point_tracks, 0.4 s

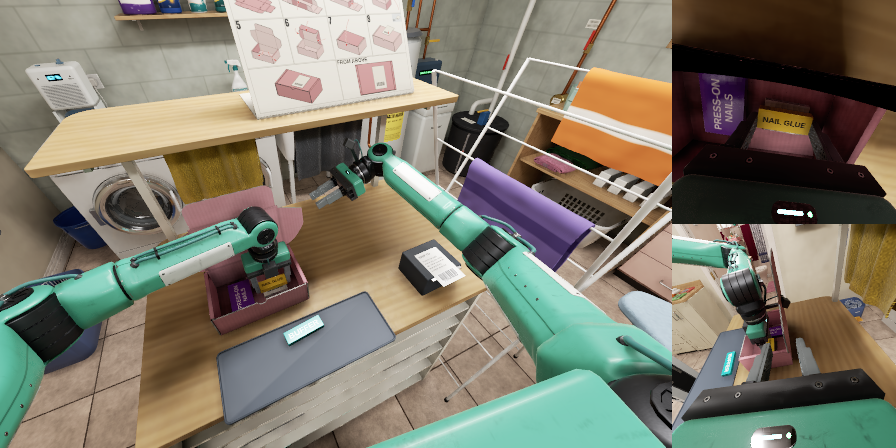R -51 -67 716, -84 53 -8, -43 -58 69, 36. L -173 160 721, 0 74 67, 90 -29 32, 74. Base. Camera 635, 0 -74 -67
0: (353.3, 175.5, 0.725)
1: (320.5, 203.8, 0.697)
2: (312.7, 193.3, 0.735)
10: (263.9, 252.2, 0.641)
11: (288.3, 275.3, 0.736)
12: (254.8, 287.7, 0.706)
base: (0.000, 0.000, 0.000)

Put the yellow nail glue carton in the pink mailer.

0: (353.4, 175.5, 0.725)
1: (320.6, 203.9, 0.697)
2: (312.8, 193.3, 0.735)
10: (263.9, 253.0, 0.640)
11: (291.0, 274.8, 0.738)
12: (252.0, 289.4, 0.703)
